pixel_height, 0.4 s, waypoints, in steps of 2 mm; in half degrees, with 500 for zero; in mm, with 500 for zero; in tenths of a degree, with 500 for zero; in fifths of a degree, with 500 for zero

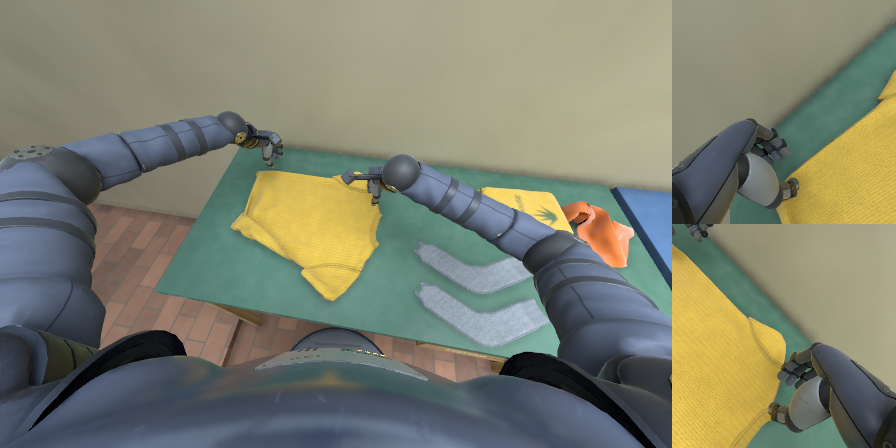R 109 518 422, 0 100 0, -4 0 100, 32, tips 15 24 124, 21 70 126, 4 70 125, -12 71 121, -28 73 110. L -205 527 579, 2 100 2, -28 2 -96, 30, tips 15 -24 124, 21 -69 125, 4 -70 125, -12 -70 122, -27 -72 110. Base. Head 3 58. Camera 1409, 0 85 53, 100 0 0

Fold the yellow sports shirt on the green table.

R359167428498504500501t500501500i500499500m500500499r500500500l500499500 L271164424500497500501t500500500i500500500m500500500r500500500l500500500 B500500500 E499500
